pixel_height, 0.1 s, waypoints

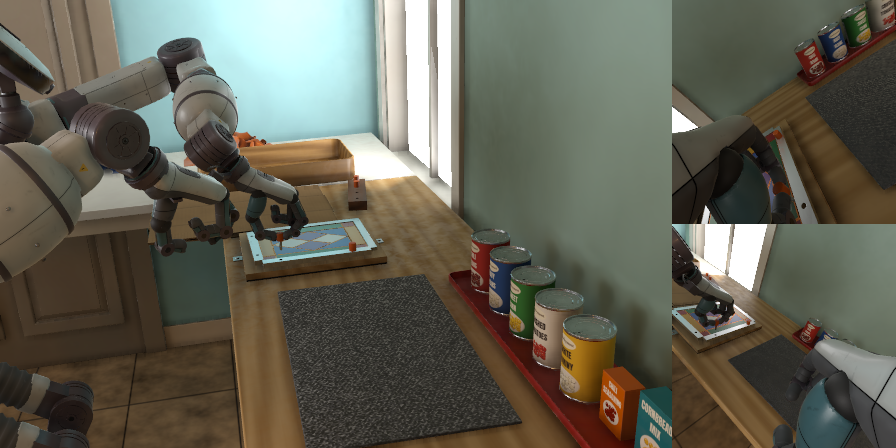R -243 420 1039, -8 98 15, 86 -1 51, 18, tips 24 31 134, 25 86 135, 9 54 92. L -151 568 1432, 5 100 1, -98 5 -19, 2, tips 24 -41 133, 27 -71 135, 8 -56 78. Camera 641, -2 35 94, 100 6 0

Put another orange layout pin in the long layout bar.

R197247221500500500501t500500500i500499500m500500500 L280242066500500500498t501493497i501508496m500500500
